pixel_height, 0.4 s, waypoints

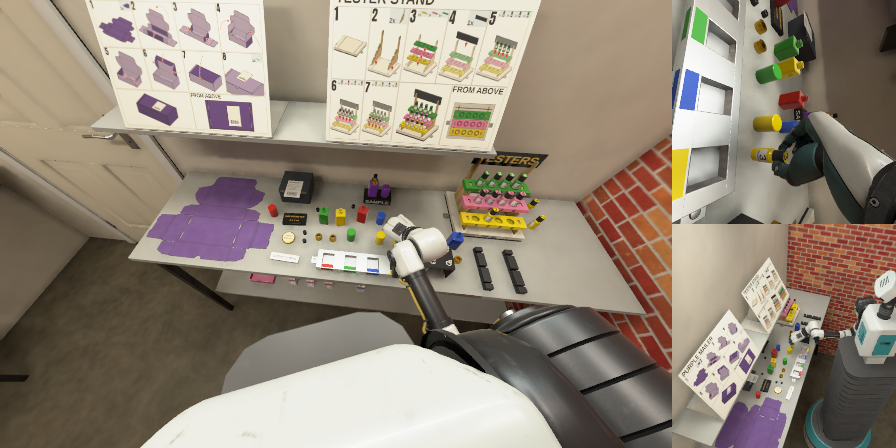R 208 652 402, 35 87 35, -70 0 71, 7, tips 15 30 125, 16 60 126, 6 43 74, -10 40 66, -22 39 60. Base. Head -14 55. Camera 711, 0 82 57, 100 0 0

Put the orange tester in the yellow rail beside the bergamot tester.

R398232078500501500493t501510497i502491497m500500495r500500496l501501495 B500500500
